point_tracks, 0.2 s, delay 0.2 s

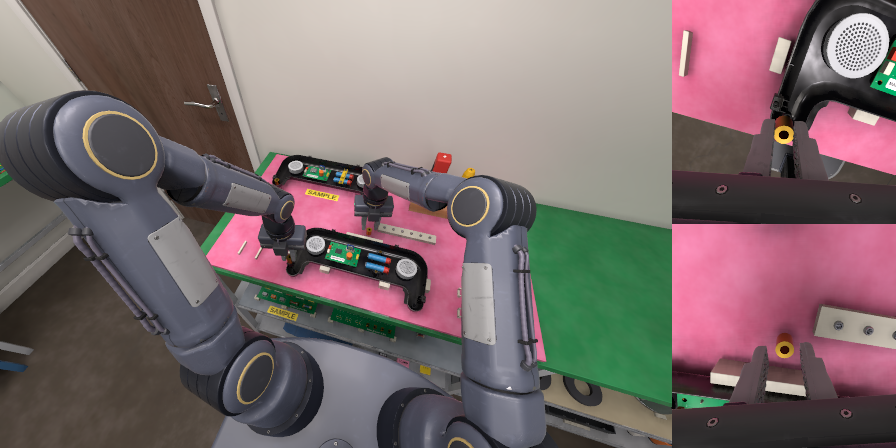R 110 6 827, 0 61 79, 100 2 -1, 28. L -132 90 714, 0 60 80, 100 5 -3, 16. Base. Camera 716, 0 -61 -80
0: (373.3, 199.6, 0.732)
1: (361.4, 224.6, 0.828)
2: (376.3, 225.0, 0.827)
10: (280.7, 230.4, 0.618)
11: (294.4, 255.4, 0.714)
12: (281.6, 254.8, 0.715)
base: (0.000, 0.000, 0.000)

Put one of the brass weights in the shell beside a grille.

0: (373.3, 199.6, 0.732)
1: (361.3, 224.6, 0.828)
2: (376.2, 225.0, 0.827)
10: (282.8, 237.9, 0.623)
11: (295.7, 261.9, 0.718)
12: (283.8, 261.5, 0.719)
